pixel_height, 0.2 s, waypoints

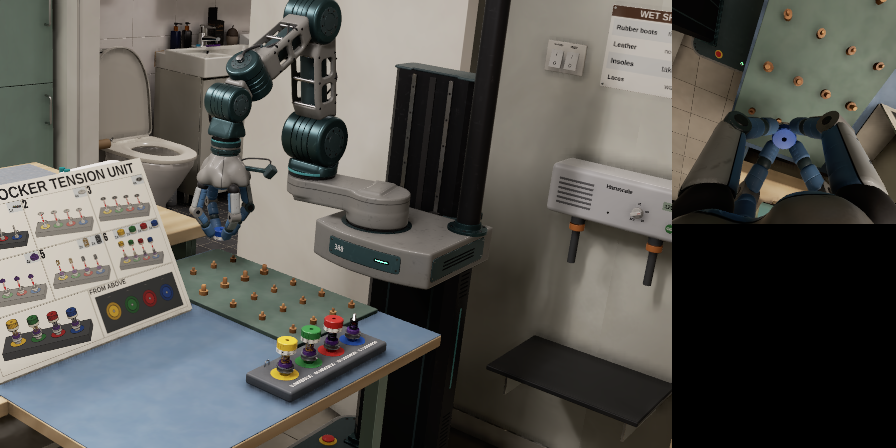R -182 619 1834, 0 100 0, -86 0 -51, 27, tips 0 -23 157, 23 0 157, 0 23 157, -23 0 158. Base. Camera 722, 3 31 95, 100 -9 0

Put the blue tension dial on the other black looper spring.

R224226113500480500485t500505498i493500497m500492497r508500496 B500500500
